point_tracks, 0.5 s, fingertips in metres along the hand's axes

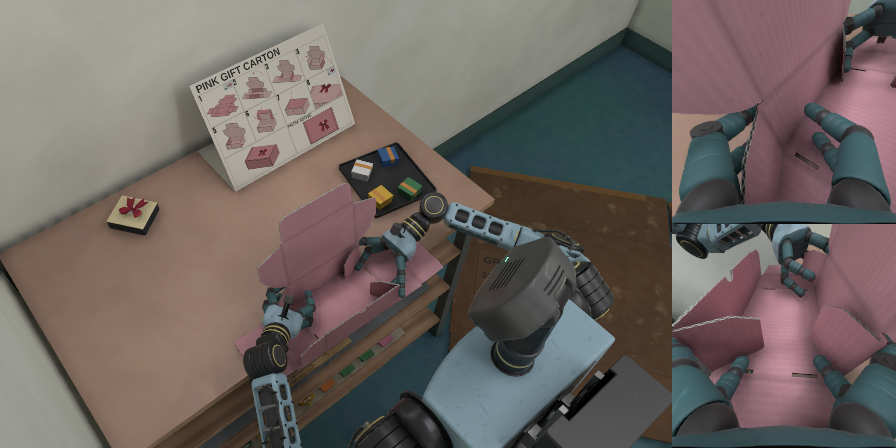R 81 120 1473, -69 72 -7, -67 -60 44, 112, tips 18 -96 111, 19 95 113, -19 42 132, -19 -50 132. L -97 167 1424, 20 -47 86, 94 34 -3, 42, tips 19 29 131, 19 -30 131, -19 -29 131, -19 42 131. Base. Camera 2072, 2 -61 -79
0: (403.7, 237.2, 1.482)
1: (388.8, 291.5, 1.444)
2: (350.4, 256.3, 1.502)
3 thumb: (0.018, -0.096, 0.111)
4 index: (0.019, 0.095, 0.113)
5 middle: (-0.019, 0.042, 0.132)
6 ring: (-0.019, -0.050, 0.132)
10: (278.3, 327.9, 1.321)
11: (305.3, 300.3, 1.424)
12: (280.0, 290.9, 1.425)
13 thumb: (0.019, 0.029, 0.131)
14 index: (0.019, -0.030, 0.131)
15 middle: (-0.019, -0.029, 0.131)
16 ring: (-0.019, 0.042, 0.131)
base: (0.000, 0.000, 0.000)

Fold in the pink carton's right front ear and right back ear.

0: (402.3, 239.7, 1.487)
1: (387.3, 293.8, 1.450)
2: (349.3, 258.7, 1.508)
3 thumb: (0.018, -0.094, 0.113)
5 middle: (-0.019, 0.041, 0.133)
6 ring: (-0.019, -0.049, 0.132)
10: (231.3, 348.4, 1.276)
11: (278.4, 333.0, 1.360)
12: (258.3, 316.3, 1.381)
13 thumb: (0.019, 0.028, 0.131)
14 index: (0.019, -0.029, 0.131)
16 ring: (-0.019, 0.040, 0.131)
